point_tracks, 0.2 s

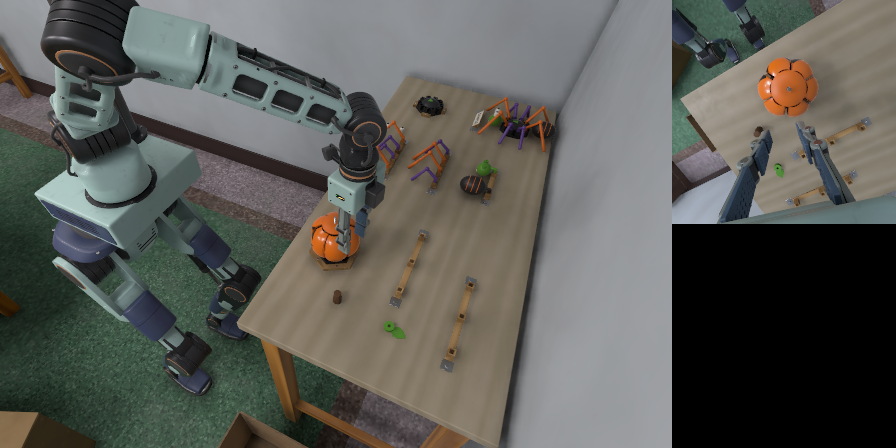R 35 25 807, -1 65 76, 62 -59 51, 44. Base. Camera 1569, 1 -65 -76
0: (354.8, 194.2, 0.716)
1: (342.4, 244.6, 0.790)
2: (360.8, 225.7, 0.824)
base: (0.000, 0.000, 0.000)

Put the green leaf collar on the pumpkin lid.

0: (372.1, 226.1, 0.701)
1: (357.6, 274.1, 0.777)
2: (377.3, 254.6, 0.808)
